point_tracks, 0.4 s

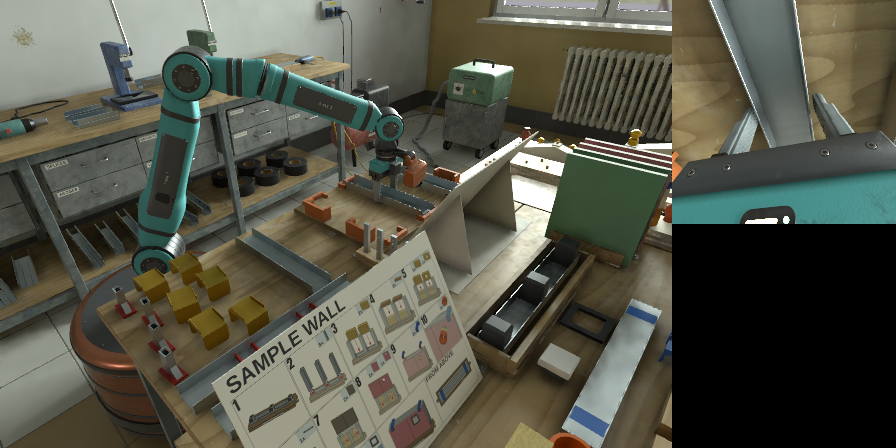R 156 -99 1325, 3 85 53, 70 -40 59, 71. Base. Camera 664, -4 -84 -53
0: (385.4, 156.7, 1.261)
1: (375.0, 197.1, 1.297)
2: (393.1, 186.8, 1.352)
base: (0.000, 0.000, 0.000)

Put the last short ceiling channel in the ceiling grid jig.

0: (385.0, 149.9, 1.246)
1: (374.5, 190.9, 1.283)
2: (392.7, 180.7, 1.337)
